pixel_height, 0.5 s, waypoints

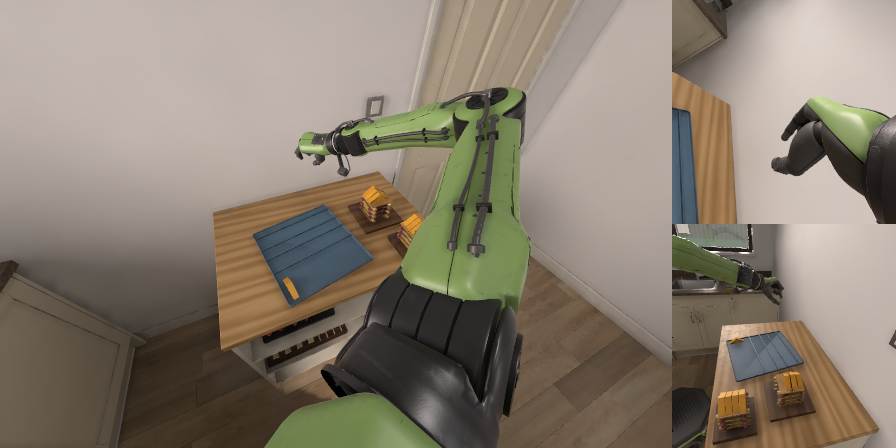R -91 383 659, -23 79 57, -92 -37 14, 19, tips 15 23 124, 15 70 126, 7 43 74, -10 40 66. Base. Head -52 46. Camera 732, 0 72 69, 100 0 0

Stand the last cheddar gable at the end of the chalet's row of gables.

R274189347479439472500t500500500i500500500m500500499r500500500 B500500500
